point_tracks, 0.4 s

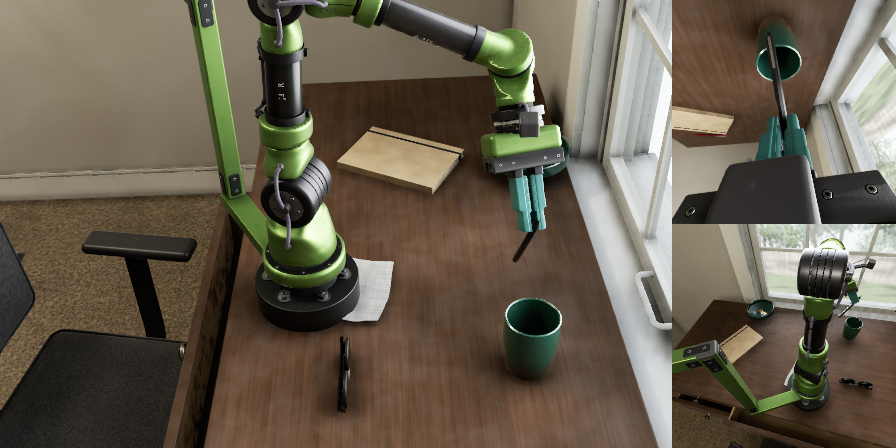R 261 -4 1136, 15 98 11, 98 -17 11, 8. Camera 950, -7 -79 -61
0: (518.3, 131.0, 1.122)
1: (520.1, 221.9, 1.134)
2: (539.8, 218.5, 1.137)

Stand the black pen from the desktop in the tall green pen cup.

0: (524.0, 150.1, 1.122)
1: (536.6, 239.7, 1.102)
2: (551.3, 237.2, 1.104)
